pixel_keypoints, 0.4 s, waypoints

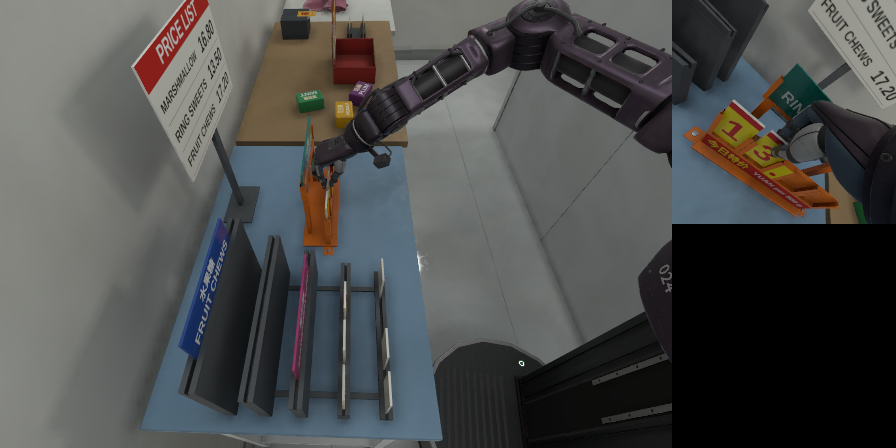R -17 -91 708, -7 58 81, -100 -6 -5, 0, tips 13 33 105, 20 45 106, 6 45 106, -9 35 48, -18 35 44. Base. Camera 1482, -2 -60 -80

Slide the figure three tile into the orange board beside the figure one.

R502375509498439508485437505t500494500i500506500m500506500r500500500l500500500 B500500500
